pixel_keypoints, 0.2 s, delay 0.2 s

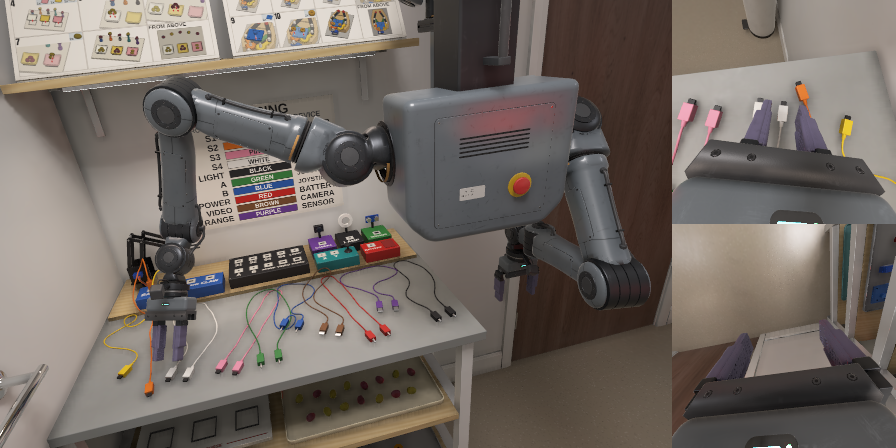R 540 207 1205, 10 90 41, -98 17 -13, 94. L -364 284 865, 1 98 -21, -99 4 15, 35. Base. Camera 1431, -10 -90 -41

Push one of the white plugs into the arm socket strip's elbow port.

R680549500 L338611503322694501345694501 B500500500
